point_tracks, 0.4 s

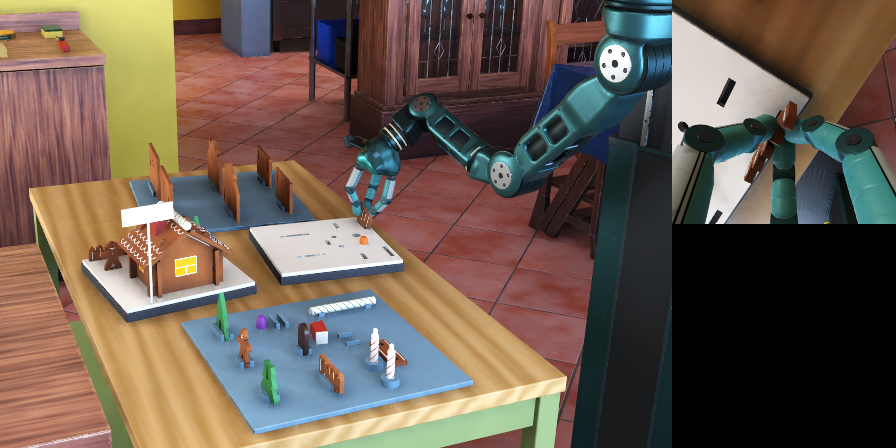R 61 -30 2107, -26 90 34, 91 12 39, 4, tips 0 -15 153, 7 4 151, -7 4 151. Base. Camera 783, 2 -93 -36
0: (379.6, 156.3, 2.066)
1: (358.7, 208.0, 2.102)
2: (369.1, 209.4, 2.112)
3: (0.000, -0.015, 0.153)
4: (0.007, 0.004, 0.151)
5: (-0.007, 0.004, 0.151)
base: (0.000, 0.000, 0.000)

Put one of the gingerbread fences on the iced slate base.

0: (371.3, 156.7, 2.065)
1: (358.6, 210.7, 2.102)
2: (367.3, 210.8, 2.109)
3: (0.000, -0.005, 0.149)
4: (0.000, 0.000, 0.146)
5: (0.000, 0.000, 0.146)
